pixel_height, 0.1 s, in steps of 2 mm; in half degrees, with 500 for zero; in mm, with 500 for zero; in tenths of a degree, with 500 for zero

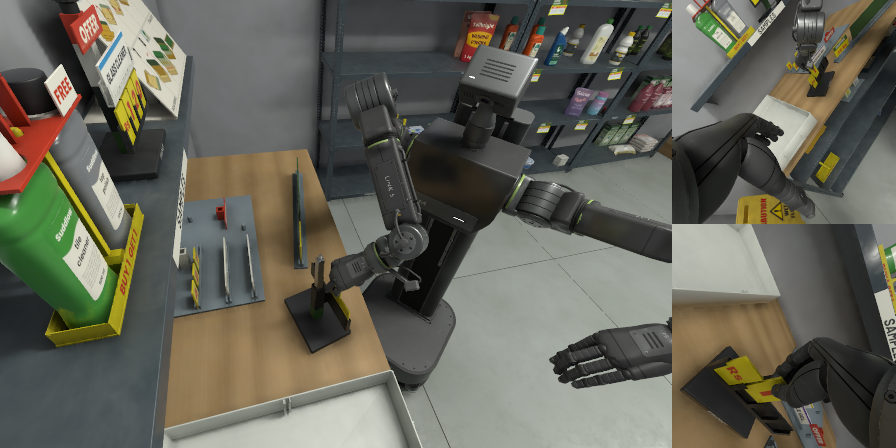R 49 605 415, -25 93 27, -87 -9 -48, 0, tips 13 32 104, 21 44 106, 6 45 105, -8 35 47, -18 35 43. L 415 462 201, 0 100 -1, 100 0 -4, 81, tips 13 10 103, 18 -89 104, 3 -90 105, -11 -90 102, -24 -88 86. Base. Camera 1609, 5 70 72, 100 -7 0

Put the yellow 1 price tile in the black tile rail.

R337288501t501510497i498494497m499496498r500500500l500499501 L589364574 B500500500
